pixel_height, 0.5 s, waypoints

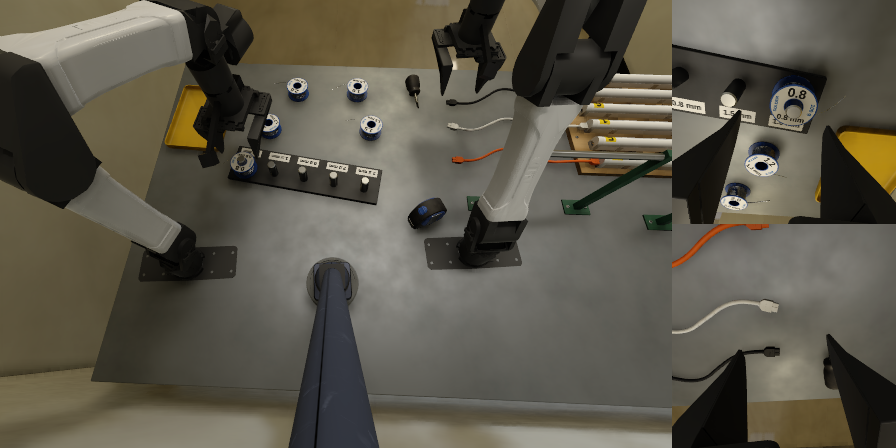R 273 505 513, 0 100 -5, -100 -1 -9, 75. L -203 527 367, 4 100 5, -98 3 20, 75. Camera 619, 0 93 36, 100 0 0

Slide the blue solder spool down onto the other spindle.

L238153079500500500500
